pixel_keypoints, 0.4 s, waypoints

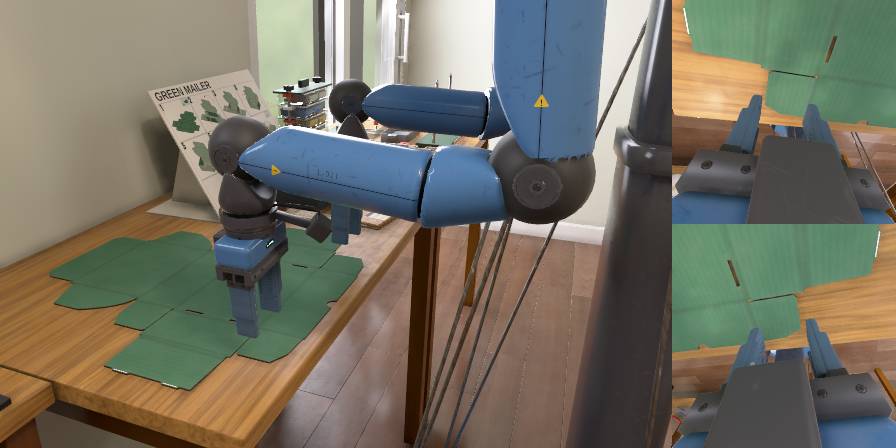R 19 14 1020, -3 96 29, 38 -26 89, 50. L -99 117 755, 3 90 43, 38 -41 83, 50. Base. Camera 439, 0 -93 -36

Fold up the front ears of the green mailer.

R511444515501551515516533515 L415554521436650519410695520 B500500500
